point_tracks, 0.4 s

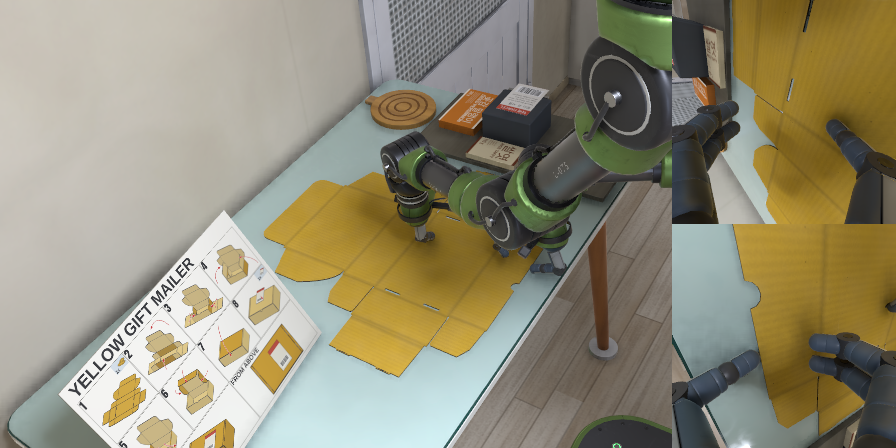R 353 73 1533, -23 54 81, -79 -59 17, 44, tips 0 -31 129, 12 30 131, -12 30 131. L 203 -28 1619, 41 10 91, -22 97 -1, 89, tips 0 53 146, 12 -53 147, -12 -53 147. Base. Camera 1114, -14 -75 -65
0: (545.4, 227.0, 1.436)
1: (531.6, 270.5, 1.528)
2: (504.2, 250.6, 1.539)
3: (0.000, -0.031, 0.129)
4: (0.012, 0.030, 0.131)
5: (-0.012, 0.030, 0.131)
10: (415.8, 201.9, 1.511)
11: (428.6, 235.3, 1.619)
12: (440.6, 183.0, 1.620)
13: (0.000, 0.053, 0.146)
14: (0.012, -0.053, 0.147)
15: (-0.012, -0.053, 0.147)
base: (0.000, 0.000, 0.000)

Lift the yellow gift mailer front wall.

0: (540.0, 226.8, 1.444)
1: (527.0, 270.4, 1.535)
2: (499.3, 250.4, 1.546)
3: (0.000, -0.033, 0.130)
4: (0.012, 0.031, 0.131)
5: (-0.012, 0.031, 0.131)
10: (416.6, 207.6, 1.516)
11: (428.6, 244.9, 1.625)
12: (442.9, 181.9, 1.624)
13: (0.000, 0.076, 0.141)
14: (0.012, -0.054, 0.146)
15: (-0.012, -0.054, 0.146)
